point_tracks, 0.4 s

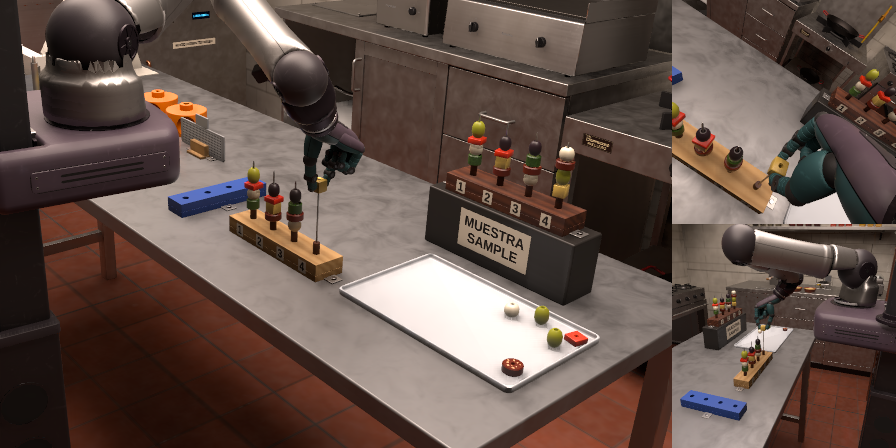R -25 -70 1367, -20 83 53, 67 -28 69, 8, tips 15 30 124, 15 60 126, 7 45 63, -10 43 56, -22 42 51. Base. Camera 657, 5 -91 -41
0: (334.3, 113.6, 1.304)
1: (313.7, 181.9, 1.358)
2: (325.4, 177.7, 1.377)
3: (0.015, 0.030, 0.124)
4: (0.015, 0.060, 0.126)
5: (0.007, 0.045, 0.063)
6: (-0.010, 0.043, 0.056)
7: (-0.022, 0.042, 0.051)
base: (0.000, 0.000, 0.000)

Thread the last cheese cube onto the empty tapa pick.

0: (333.9, 126.1, 1.313)
1: (315.2, 192.9, 1.369)
2: (323.5, 189.8, 1.383)
3: (0.016, 0.038, 0.122)
4: (0.017, 0.052, 0.123)
5: (0.007, 0.045, 0.062)
6: (-0.011, 0.043, 0.055)
7: (-0.021, 0.042, 0.051)
